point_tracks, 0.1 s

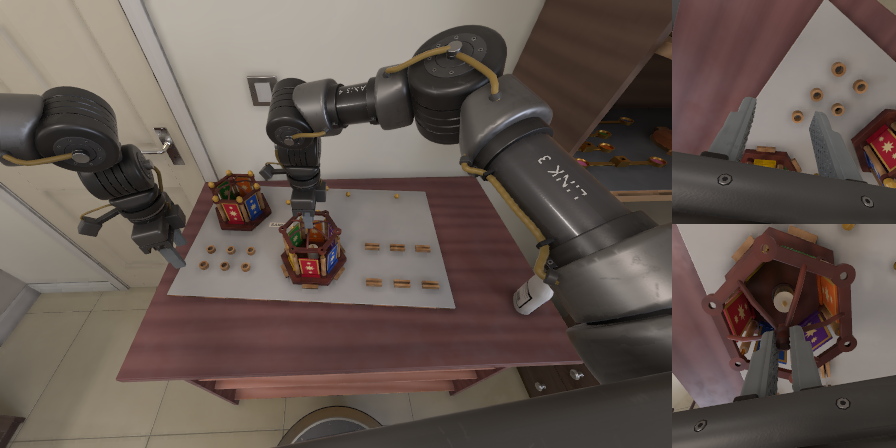R -67 -9 647, 0 66 75, 3 -75 66, 12. L -334 58 558, 0 66 75, -33 -71 63, 50. Base. Camera 662, 0 -66 -75
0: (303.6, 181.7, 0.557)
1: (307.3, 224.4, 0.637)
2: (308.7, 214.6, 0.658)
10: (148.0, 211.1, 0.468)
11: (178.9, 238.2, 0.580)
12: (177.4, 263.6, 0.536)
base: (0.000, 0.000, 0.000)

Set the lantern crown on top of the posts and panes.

0: (304.0, 182.3, 0.558)
1: (308.0, 222.9, 0.642)
2: (308.8, 216.8, 0.655)
10: (148.2, 211.0, 0.468)
11: (179.0, 238.2, 0.580)
12: (177.5, 263.6, 0.536)
